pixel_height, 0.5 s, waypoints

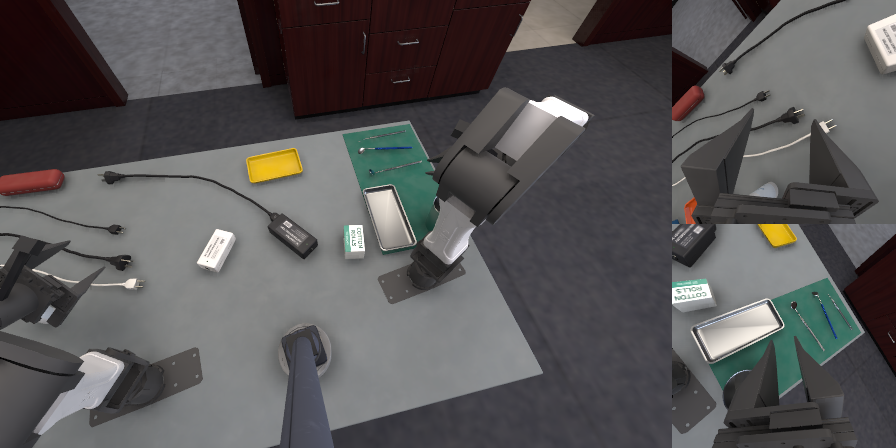R 210 473 438, -59 69 41, 15 -41 90, 26. L -490 508 234, 5 65 76, 72 51 -48, 75. Camera 628, 0 85 52, 100 0 0

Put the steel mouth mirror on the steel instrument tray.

R423160148522445483500 L081257120
